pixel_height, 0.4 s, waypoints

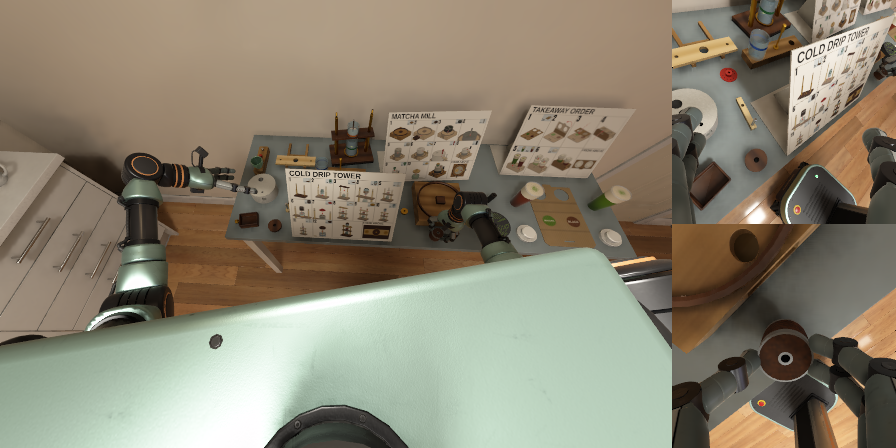R 409 825 353, 0 100 1, 74 0 -68, 37, tips 0 -27 145, 12 28 146, -12 26 146. L -298 576 418, 65 67 37, 69 -31 -65, 126, tips 0 75 145, 12 -74 147, -12 -74 147. Base. Camera 890, 0 90 43, 100 0 0

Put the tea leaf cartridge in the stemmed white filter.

R446223144517500491485t500512496i500490498m500491498 L239181314 B500500500
